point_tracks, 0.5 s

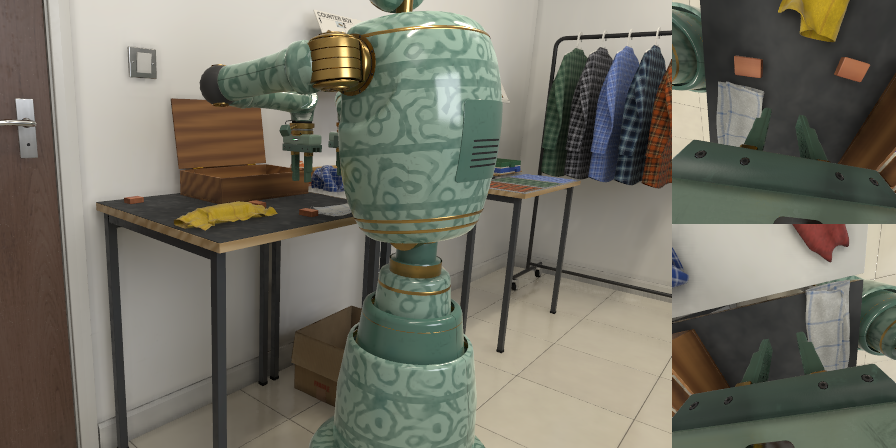R 30 -160 1618, -3 98 21, 76 17 -63, 36. L -97 -132 1483, -2 98 21, -75 -15 64, 36. Base. Camera 1094, 4 -97 -22
0: (346.3, 132.0, 1.593)
1: (338.0, 170.4, 1.636)
2: (351.8, 172.2, 1.601)
10: (301.0, 133.4, 1.458)
11: (293.8, 175.4, 1.501)
12: (307.7, 177.3, 1.465)
base: (0.000, 0.000, 0.000)

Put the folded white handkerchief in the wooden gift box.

0: (360.9, 145.2, 1.580)
1: (352.4, 183.6, 1.623)
2: (366.6, 185.7, 1.588)
10: (318.0, 147.9, 1.449)
11: (310.4, 189.8, 1.491)
12: (324.8, 191.9, 1.455)
